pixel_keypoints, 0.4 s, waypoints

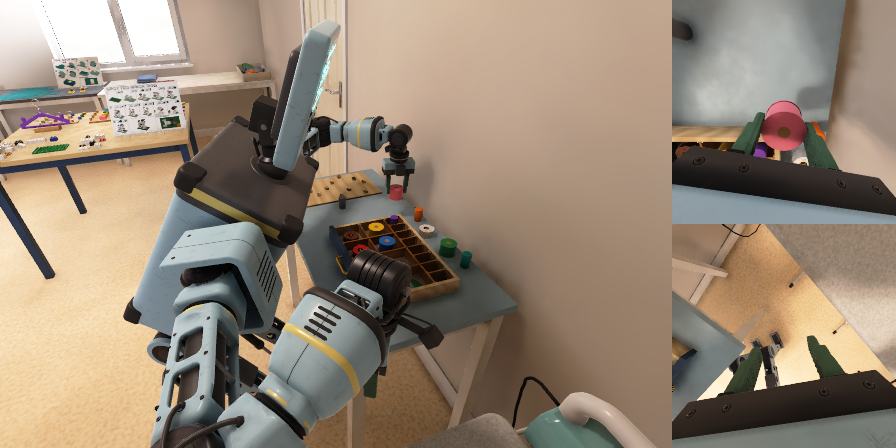R 65 253 599, 2 84 54, -24 53 -81, 63. L 228 -130 1320, 2 84 55, 100 -6 6, 53. Base. Camera 720, -2 -84 -54

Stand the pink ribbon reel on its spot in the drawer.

R539646500 L563421392570471393552469402 B500500500
